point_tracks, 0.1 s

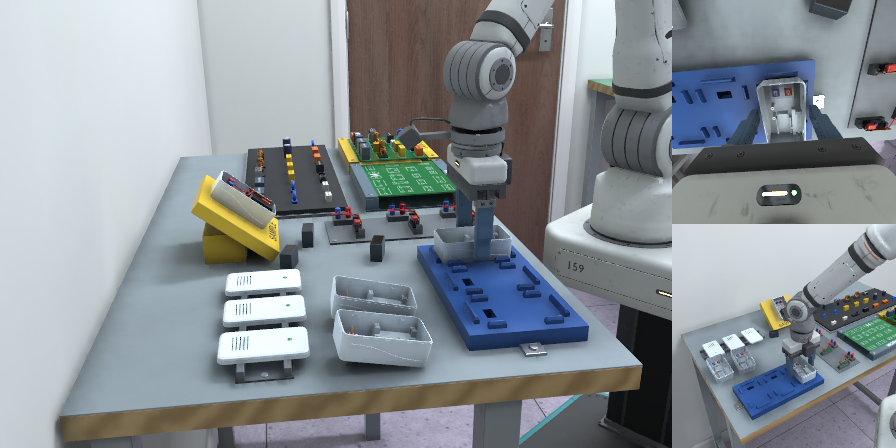R 186 19 912, 3 93 35, -11 -35 93, 72. Camera 1200, -3 -94 -34
0: (475.0, 151.3, 0.869)
1: (482.2, 250.2, 0.869)
2: (461.8, 225.2, 0.955)

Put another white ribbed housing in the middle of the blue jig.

0: (475.0, 151.3, 0.869)
1: (482.4, 250.5, 0.868)
2: (461.6, 224.9, 0.956)
